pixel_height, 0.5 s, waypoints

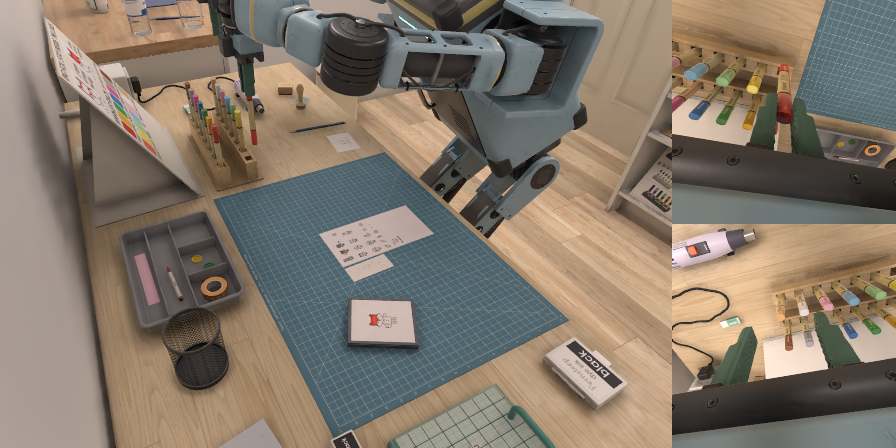R -273 387 1151, -1 100 -1, 46 0 -89, 60. L -184 428 942, -1 100 0, 46 0 -89, 15. Base. Camera 652, 1 65 76, 100 -1 0

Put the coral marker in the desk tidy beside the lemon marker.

R220033265 L239098204500500500485 B500500500
